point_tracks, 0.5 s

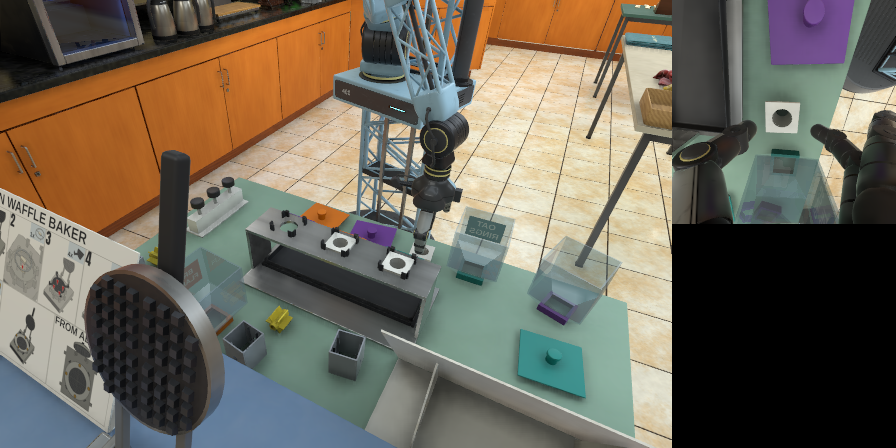R 227 26 1021, -2 79 61, 40 -56 73, 73, tips 0 -49 176, 30 118 163, 0 47 178, -30 123 158. Camera 732, 2 -79 -61
0: (431.3, 194.2, 0.948)
1: (419.3, 244.1, 0.988)
2: (427.8, 223.1, 1.055)
3: (0.000, -0.049, 0.176)
4: (0.030, 0.118, 0.163)
5: (0.000, 0.047, 0.178)
6: (-0.030, 0.123, 0.158)

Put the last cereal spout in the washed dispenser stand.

0: (431.3, 195.0, 0.949)
1: (419.2, 244.9, 0.989)
2: (427.8, 223.8, 1.057)
4: (0.030, 0.125, 0.157)
5: (0.000, 0.048, 0.178)
6: (-0.030, 0.125, 0.157)
